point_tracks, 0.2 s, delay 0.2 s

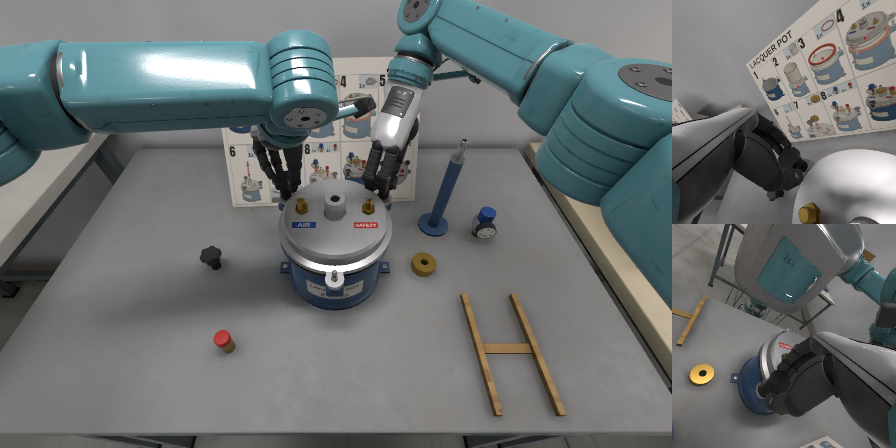R 85 -77 498, 0 64 77, -53 65 -54, 36, tips 15 21 124, 21 72 125, 4 71 125. L -86 -78 500, 0 64 77, 62 60 -50, 34, tips 15 -22 124, 21 -71 126, 4 -71 126. Base. Head 0 50. Camera 1279, 0 -64 -77
0: (398.6, 107.0, 0.406)
1: (394.3, 166.2, 0.514)
2: (379.3, 185.5, 0.483)
3: (0.015, 0.021, 0.124)
4: (0.021, 0.072, 0.125)
5: (0.004, 0.071, 0.125)
10: (270.4, 106.9, 0.408)
11: (291.5, 184.3, 0.486)
12: (273.7, 167.0, 0.514)
13: (0.015, -0.022, 0.124)
14: (0.021, -0.071, 0.126)
15: (0.004, -0.071, 0.126)
base: (0.000, 0.000, 0.000)
head: (-0.002, 0.874)

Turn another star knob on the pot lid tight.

0: (398.2, 107.2, 0.406)
1: (392.6, 170.0, 0.507)
2: (380.8, 181.7, 0.489)
3: (0.015, 0.025, 0.124)
4: (0.021, 0.071, 0.125)
5: (0.004, 0.070, 0.125)
10: (270.9, 107.0, 0.408)
11: (287.5, 181.6, 0.490)
12: (278.0, 169.5, 0.510)
13: (0.016, -0.033, 0.123)
14: (0.020, -0.061, 0.124)
15: (0.004, -0.064, 0.124)
